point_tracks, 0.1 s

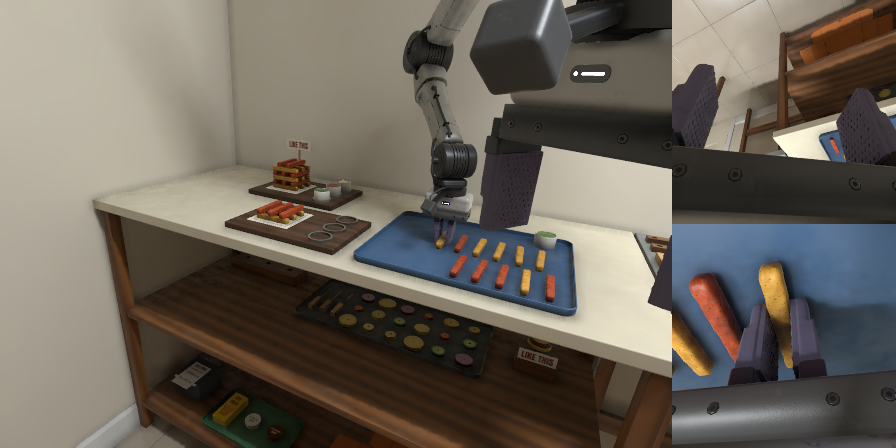R 242 29 885, -4 94 35, -89 -19 42, 13. L 140 7 225, -4 94 35, -44 -33 84, 94. Base. Camera 346, 4 -94 -35
0: (449.5, 184.3, 0.843)
1: (449.6, 237.2, 0.878)
2: (434.8, 234.2, 0.892)
10: (643.7, -1.7, 0.183)
11: (500.3, 206.7, 0.272)
12: (699.8, 280.7, 0.177)
base: (0.000, 0.000, 0.000)

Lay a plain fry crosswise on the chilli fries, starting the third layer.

0: (450.2, 179.7, 0.839)
1: (449.5, 233.0, 0.875)
2: (436.0, 230.3, 0.888)
